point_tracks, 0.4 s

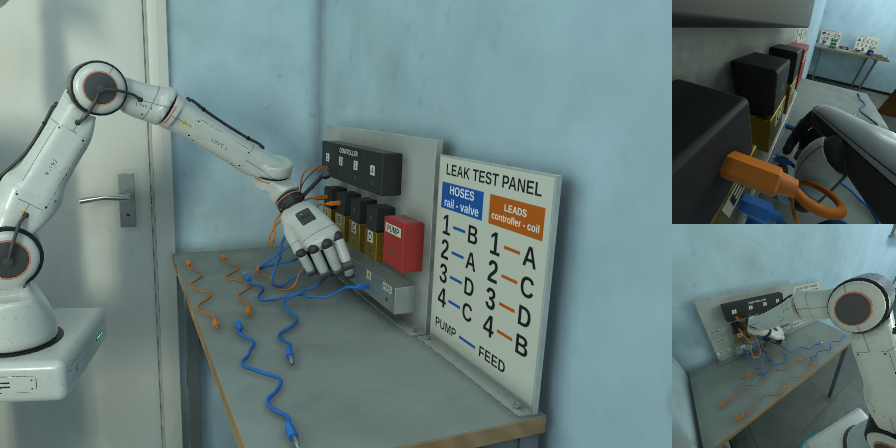R 18 119 1311, 39 86 34, 35 20 -92, 8, tips 25 45 155, 25 88 157, 9 62 105, -14 59 92, -30 56 82. Base. Camera 436, 2 -98 -21
0: (321.9, 230.5, 1.270)
1: (340.8, 273.9, 1.324)
2: (345.4, 277.5, 1.298)
3: (0.025, 0.045, 0.155)
4: (0.025, 0.088, 0.157)
5: (0.009, 0.062, 0.105)
6: (-0.014, 0.059, 0.092)
7: (-0.030, 0.056, 0.082)
base: (0.000, 0.000, 0.000)

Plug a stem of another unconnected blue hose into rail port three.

0: (316.3, 229.3, 1.266)
1: (332.3, 274.6, 1.317)
2: (336.7, 278.1, 1.292)
3: (0.025, 0.046, 0.155)
6: (-0.014, 0.058, 0.093)
7: (-0.030, 0.055, 0.085)
